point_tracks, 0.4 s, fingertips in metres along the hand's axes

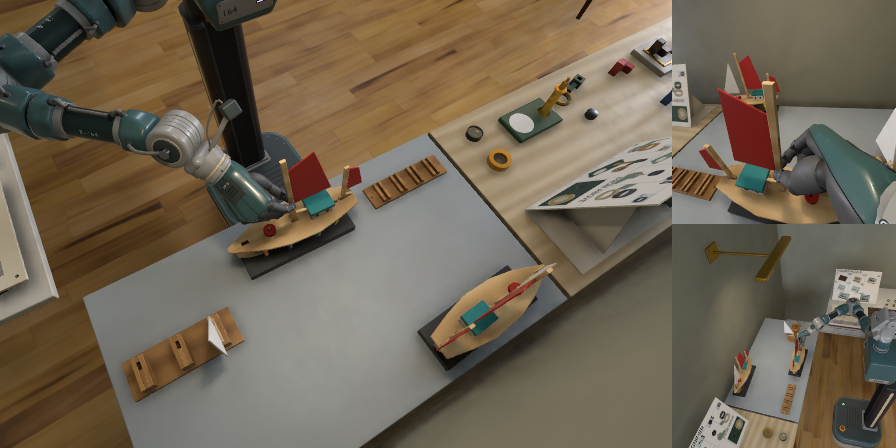R -91 -43 743, 56 8 83, 43 82 -37, 0, tips 16 41 125, 16 57 125, 7 45 63, -10 43 56, -22 41 51. Base. Camera 825, 6 -44 -89
0: (238.6, 191.0, 0.644)
1: (284.7, 196.3, 0.747)
2: (288.8, 204.7, 0.739)
3 thumb: (0.016, 0.041, 0.125)
4 index: (0.016, 0.057, 0.125)
5 middle: (0.007, 0.045, 0.063)
6 ring: (-0.010, 0.043, 0.056)
7 little: (-0.022, 0.041, 0.051)
base: (0.000, 0.000, 0.000)

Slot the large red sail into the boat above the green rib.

0: (243.9, 189.6, 0.650)
1: (286.6, 197.0, 0.755)
2: (290.6, 205.3, 0.748)
3 thumb: (0.018, 0.053, 0.120)
4 index: (0.018, 0.046, 0.121)
7 little: (-0.021, 0.041, 0.051)
